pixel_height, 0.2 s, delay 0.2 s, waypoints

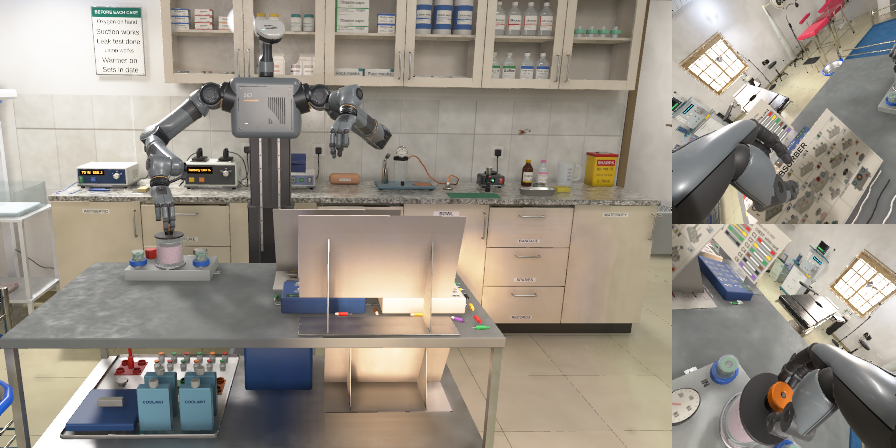R -570 472 1873, 0 100 0, 35 0 -94, 45, tips 17 16 124, 26 77 125, 6 77 125, -13 40 66. L 11 224 1943, 0 100 -1, 27 1 96, 12, tips 17 -27 123, 25 -66 125, 6 -44 75, -13 -40 67. Base. Camera 656, 0 24 97, 100 -2 0

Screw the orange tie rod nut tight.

R168224183500500499489t500505500i500495500m500494500r500500500 L337152432500500500499t499499500i500500500m500500500r500500499 B500500500
